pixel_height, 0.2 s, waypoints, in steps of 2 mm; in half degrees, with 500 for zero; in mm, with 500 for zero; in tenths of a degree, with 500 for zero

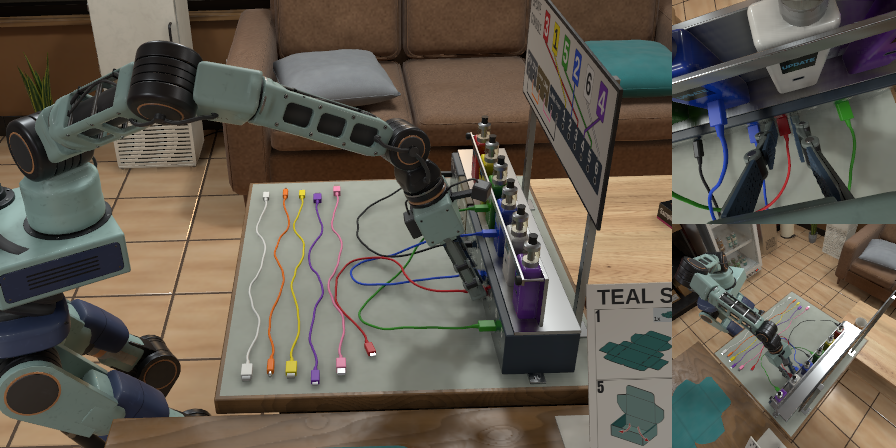R 202 785 1097, 43 90 0, 1 0 -100, 24. Base. Camera 1623, -1 52 85, 100 3 0

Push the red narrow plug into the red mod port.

R467275424500500500499 B500500500
